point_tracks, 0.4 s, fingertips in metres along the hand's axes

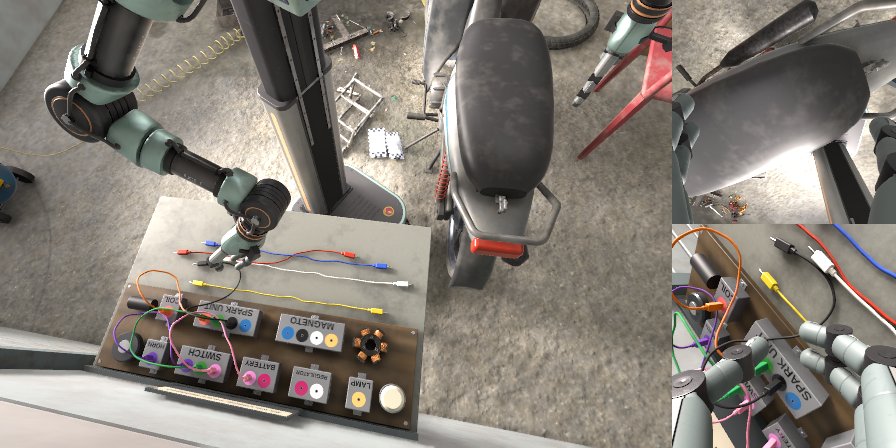R -237 88 781, -49 52 70, 72 -21 66, 23, tips 0 -20 146, 12 19 146, -12 20 147. L 558 -315 758, 9 39 91, -64 72 -24, 126, tips 0 75 145, 12 -74 147, -12 -74 147. Base. Camera 844, -10 -39 -91
0: (245.0, 235.8, 0.697)
1: (219.0, 265.3, 0.767)
2: (236.8, 259.9, 0.795)
3 thumb: (0.000, -0.020, 0.146)
4 index: (0.012, 0.019, 0.146)
5 middle: (-0.012, 0.020, 0.147)
10: (632.9, 25.9, 0.648)
11: (578.8, 98.2, 0.740)
12: (610.5, 55.7, 0.776)
13 thumb: (0.000, 0.075, 0.145)
14 index: (0.012, -0.074, 0.147)
15 middle: (-0.012, -0.074, 0.147)
base: (0.000, 0.000, 0.000)

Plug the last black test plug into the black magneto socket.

0: (227.2, 229.9, 0.732)
1: (201.1, 256.4, 0.800)
2: (210.5, 242.6, 0.827)
4 index: (0.012, 0.019, 0.147)
5 middle: (-0.012, 0.019, 0.146)
10: (632.9, 25.8, 0.648)
11: (578.8, 98.0, 0.740)
12: (610.4, 55.6, 0.776)
